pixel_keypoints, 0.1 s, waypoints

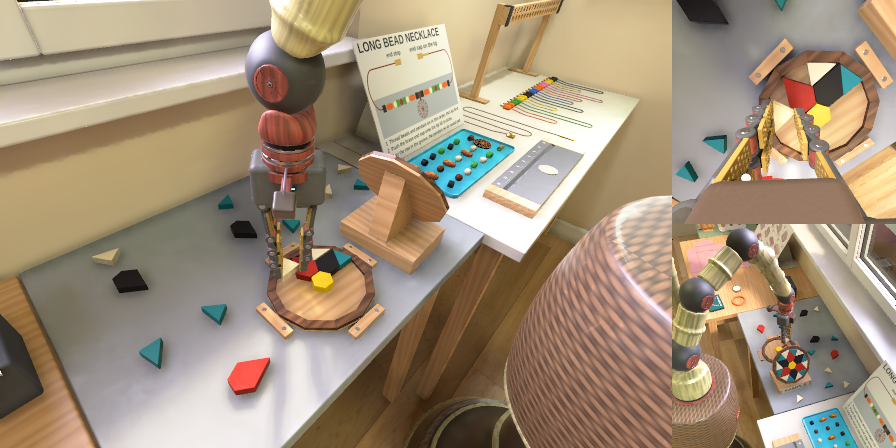R -70 55 531, -7 76 64, 99 -1 12, 25. Camera 1202, 5 -77 -64

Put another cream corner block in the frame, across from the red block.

R489466487473560489499558488
